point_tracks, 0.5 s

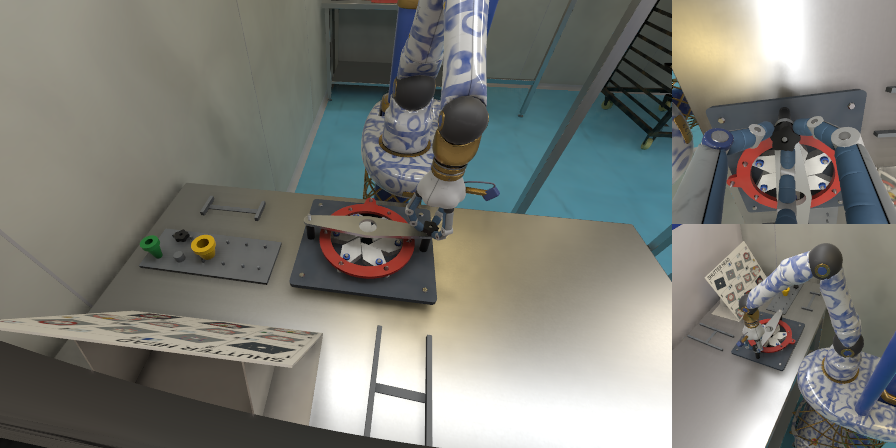R 208 5 679, 2 68 73, -72 52 -47, 27, tips 0 -21 145, 21 8 146, -15 14 145. Base. Camera 620, -1 -68 -73
0: (442.1, 183.0, 0.591)
1: (435.2, 219.8, 0.690)
2: (423.1, 230.8, 0.668)
3: (0.000, -0.021, 0.145)
4: (0.021, 0.008, 0.146)
5: (-0.015, 0.014, 0.145)
base: (0.000, 0.000, 0.000)

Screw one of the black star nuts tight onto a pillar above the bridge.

0: (442.6, 182.9, 0.590)
1: (434.6, 222.7, 0.682)
2: (423.8, 227.9, 0.672)
3: (0.000, -0.004, 0.137)
4: (-0.008, 0.003, 0.132)
5: (0.000, -0.009, 0.131)
